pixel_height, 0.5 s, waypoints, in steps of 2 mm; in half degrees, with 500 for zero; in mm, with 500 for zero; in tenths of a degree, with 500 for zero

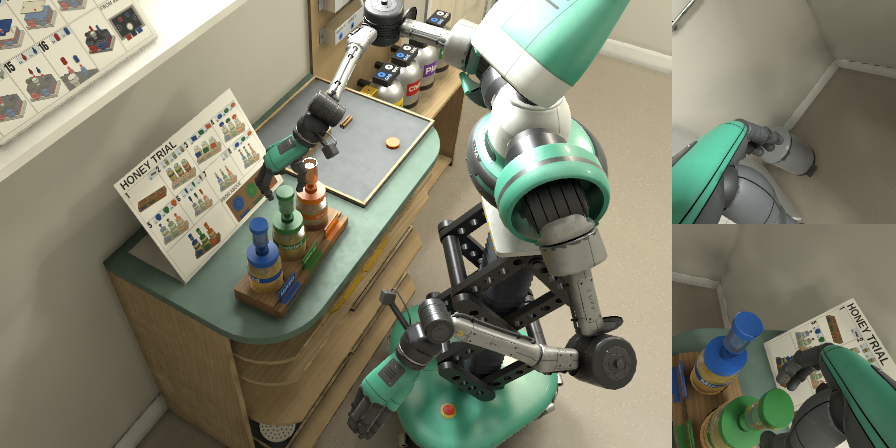R -122 1039 1033, -1 100 -1, -96 -1 -27, 52, tips 15 13 124, 24 80 125, 6 80 125, -10 40 66, -21 40 59. L 71 1113 550, 1 100 -1, 79 0 61, 96, tips 15 12 123, 21 -106 124, 4 -106 125, -12 -107 122, -28 -104 102. Base. Camera 2083, 0 74 67, 100 1 0

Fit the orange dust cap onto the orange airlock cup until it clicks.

R287166537500501500503t500500500i500502500m500502500l501500500 L377403485 B500500500
